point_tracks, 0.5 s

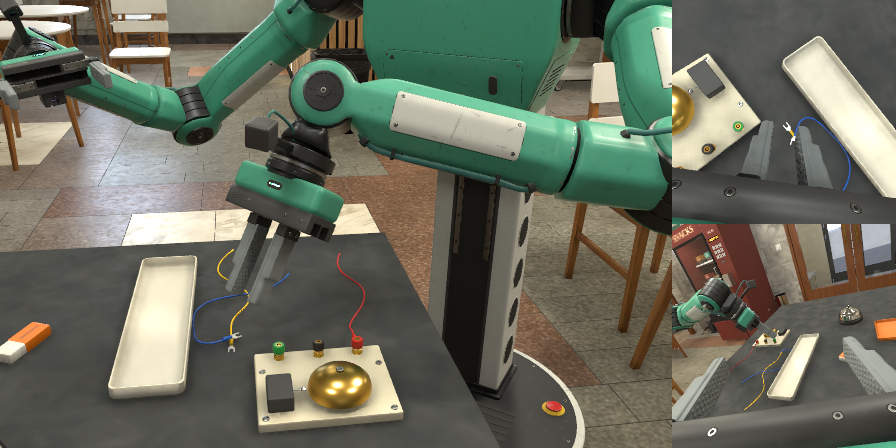R -369 -180 887, 54 40 -74, -84 32 -44, 110. L -89 65 678, -38 93 -2, -78 -30 55, 22. Camera 396, 1 -92 -39
0: (41.2, 68.4, 0.977)
1: (107.9, 77.6, 0.916)
2: (8.6, 99.7, 0.859)
10: (292.3, 178.1, 0.680)
11: (233.7, 279.4, 0.689)
12: (262.6, 293.9, 0.666)

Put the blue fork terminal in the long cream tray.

0: (41.1, 68.4, 0.977)
1: (107.9, 77.7, 0.916)
2: (8.5, 99.8, 0.859)
10: (289.4, 192.6, 0.702)
11: (219.6, 283.5, 0.704)
12: (241.5, 298.6, 0.675)
